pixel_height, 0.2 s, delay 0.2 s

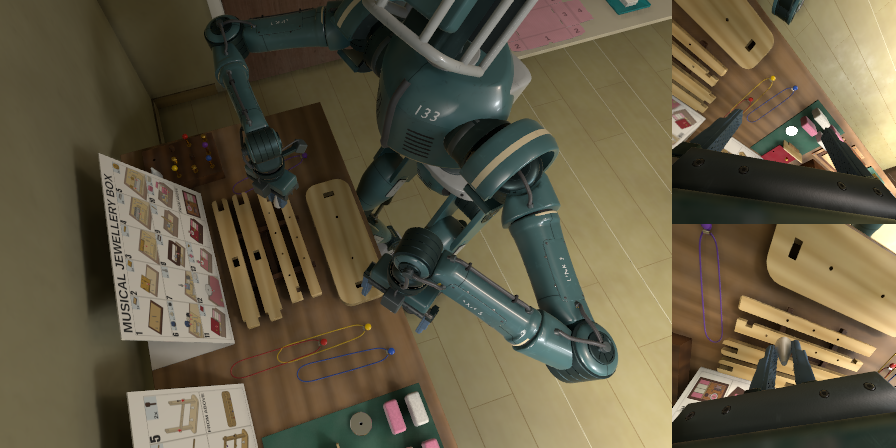R -153 969 539, 1 100 -3, 81 -3 -58, 21. L 94 853 243, -8 99 -11, 80 0 -60, 110. Base. Camera 1097, -1 90 44, 100 2 0

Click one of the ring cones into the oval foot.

R313219120502473500479 L393306244 B500500500
